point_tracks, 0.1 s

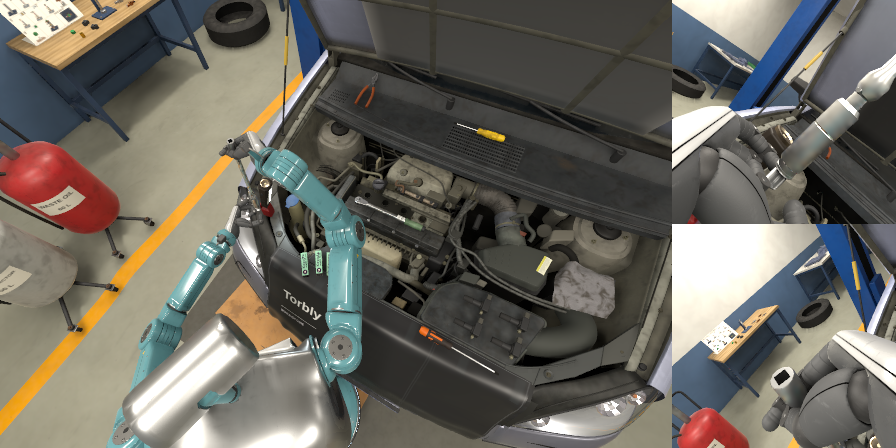R -281 -180 792, -93 14 34, 9 -81 58, 0, tips 9 55 117, 20 37 118, 6 46 61. L -253 -50 1086, 93 -27 24, 35 84 -41, 17, tips 18 -24 107, 17 -70 108, 7 -43 74. Base. Camera 2006, -7 -48 -88
0: (263.9, 140.2, 0.751)
1: (221.8, 153.9, 0.786)
2: (224.2, 148.5, 0.798)
3: (0.009, 0.055, 0.117)
4: (0.020, 0.037, 0.118)
5: (0.006, 0.046, 0.061)
10: (226.1, 217.8, 1.057)
11: (262.9, 213.0, 1.078)
12: (260.1, 204.0, 1.094)
13: (0.018, -0.024, 0.107)
14: (0.017, -0.070, 0.108)
15: (0.007, -0.043, 0.074)
base: (0.000, 0.000, 0.000)

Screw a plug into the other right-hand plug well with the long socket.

0: (277.9, 138.9, 0.751)
1: (234.9, 147.7, 0.787)
2: (237.7, 142.2, 0.799)
3: (0.020, 0.079, 0.100)
4: (0.023, 0.025, 0.109)
5: (0.006, 0.045, 0.063)
10: (222.3, 219.0, 1.053)
11: (259.4, 214.4, 1.075)
12: (256.6, 205.2, 1.090)
13: (0.017, -0.024, 0.107)
14: (0.017, -0.069, 0.108)
15: (0.007, -0.044, 0.073)
